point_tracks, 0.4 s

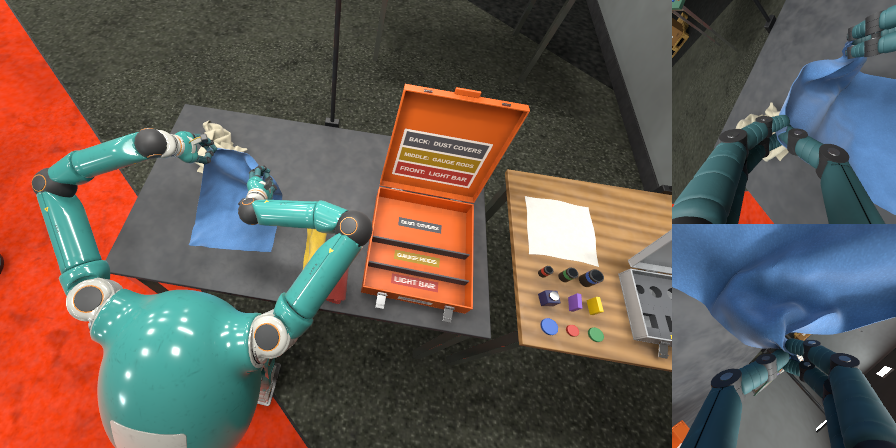R -232 -164 1149, 1 -56 83, -62 -65 -43, 0, tips 0 -3 142, 12 9 145, -12 5 144. L -394 -231 1084, 29 -13 95, 27 96 5, 0, tips 0 1 145, 12 -2 146, -12 -6 147. Base. Camera 1124, 5 -46 -89
0: (258.4, 191.0, 1.049)
1: (267.4, 175.8, 1.153)
2: (263.1, 171.5, 1.144)
3: (0.000, -0.003, 0.142)
4: (0.012, 0.009, 0.145)
5: (-0.012, 0.005, 0.144)
10: (182.6, 146.2, 0.970)
11: (210.6, 152.4, 1.085)
12: (208.8, 146.2, 1.084)
13: (0.000, 0.001, 0.145)
14: (0.012, -0.002, 0.146)
15: (-0.012, -0.006, 0.147)
base: (0.000, 0.000, 0.000)

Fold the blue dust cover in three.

0: (257.8, 186.8, 1.034)
1: (264.2, 169.8, 1.134)
2: (258.9, 166.6, 1.126)
3: (0.000, 0.016, 0.130)
4: (0.012, -0.009, 0.136)
5: (-0.012, -0.011, 0.136)
10: (180.8, 131.7, 0.929)
11: (209.7, 140.4, 1.043)
12: (207.9, 133.7, 1.043)
13: (0.000, -0.027, 0.125)
14: (0.012, 0.018, 0.134)
15: (-0.012, 0.018, 0.134)
